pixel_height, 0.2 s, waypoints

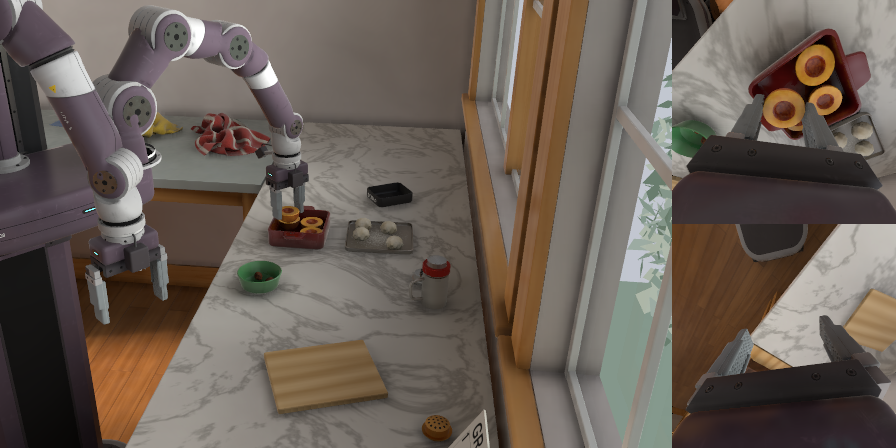R -322 634 1001, 0 100 0, 72 0 69, 94. L -110 768 1644, 1 100 0, 79 -1 62, 55. Base. Camera 854, 1 44 90, 100 -1 0

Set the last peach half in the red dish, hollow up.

R131301220500500500500 L287209086501500500499 B500500500
